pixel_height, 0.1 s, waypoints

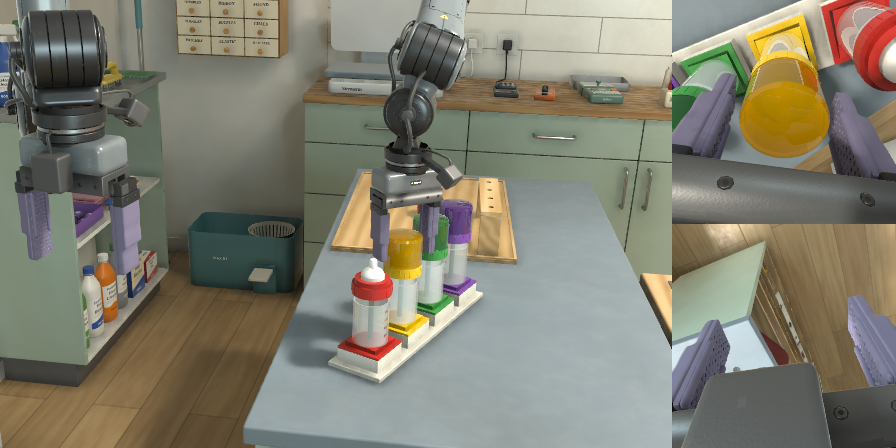R -256 324 780, 0 100 0, -95 0 32, 94. L 110 450 1125, 0 100 -1, -90 0 -44, 70. Base. Camera 605, 1 35 94, 100 -2 0

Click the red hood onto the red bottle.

R082251282500499499500 L403239167500501500500 B500501500
